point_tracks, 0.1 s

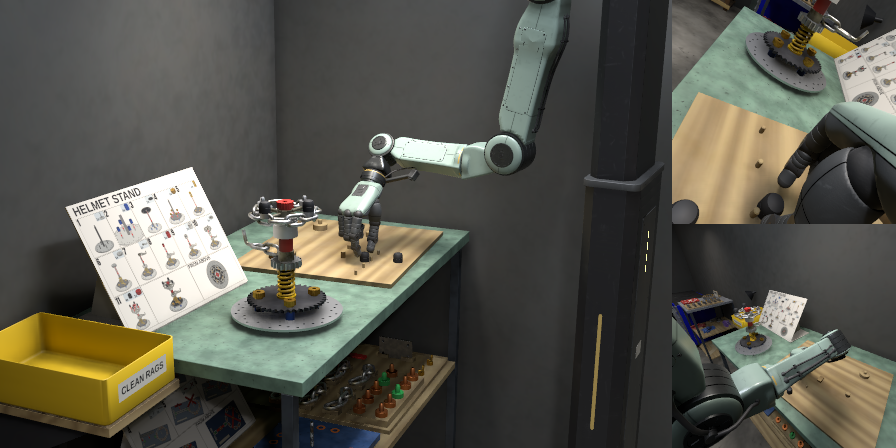R 70 60 2423, 4 98 18, -64 17 -75, 17, tips 19 31 149, 20 82 150, 8 53 90, -13 49 80. Camera 763, 0 -96 -27
0: (361.3, 199.3, 2.401)
1: (367.7, 245.6, 2.437)
2: (358.4, 248.4, 2.409)
3: (0.019, 0.031, 0.149)
4: (0.020, 0.082, 0.150)
5: (0.008, 0.053, 0.090)
6: (-0.013, 0.049, 0.080)

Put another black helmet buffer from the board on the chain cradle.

0: (361.3, 204.0, 2.405)
1: (366.7, 250.4, 2.438)
2: (359.1, 252.8, 2.415)
3: (0.019, 0.036, 0.149)
4: (0.020, 0.077, 0.150)
6: (-0.013, 0.049, 0.079)
